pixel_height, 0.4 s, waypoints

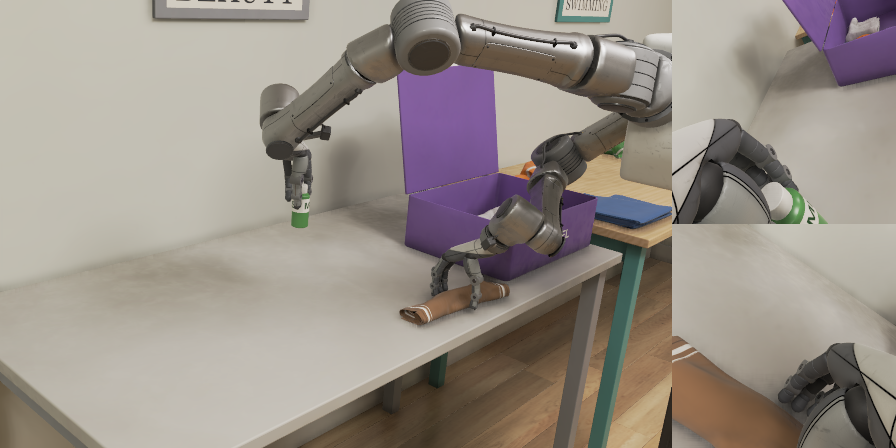R 301 645 1525, -4 100 -4, -70 0 71, 77, tips 11 5 134, 25 98 136, 7 98 135, -12 99 131. L -46 446 1521, 6 100 0, -12 0 -99, 28, tips 15 -29 134, 26 -73 136, 6 -73 135, -11 -68 131. Base. Camera 667, 2 31 95, 100 -7 0

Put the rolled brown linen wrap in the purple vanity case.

R454297017500500500499t500500500i500499499m500498500r500498500 L299198222500500500485t500484495i498512497m500503499r500500500 B500500500
